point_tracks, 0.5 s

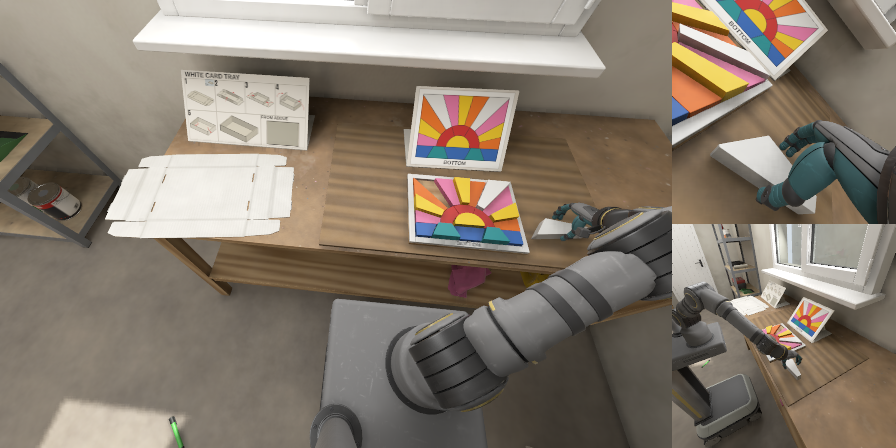R 609 7 752, 0 51 86, 14 -85 51, 54, tips 13 6 104, 18 72 105, 3 72 105. Base. Camera 692, 0 -51 -86
0: (595.9, 199.9, 0.649)
1: (564.0, 237.7, 0.733)
2: (556.5, 214.4, 0.771)
3: (0.013, 0.006, 0.104)
4: (0.018, 0.072, 0.105)
5: (0.003, 0.072, 0.105)
base: (0.000, 0.000, 0.000)

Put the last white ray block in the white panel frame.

0: (595.9, 200.0, 0.649)
1: (563.1, 235.0, 0.738)
2: (557.3, 216.9, 0.767)
3: (0.013, 0.015, 0.104)
4: (0.018, 0.063, 0.105)
5: (0.003, 0.064, 0.105)
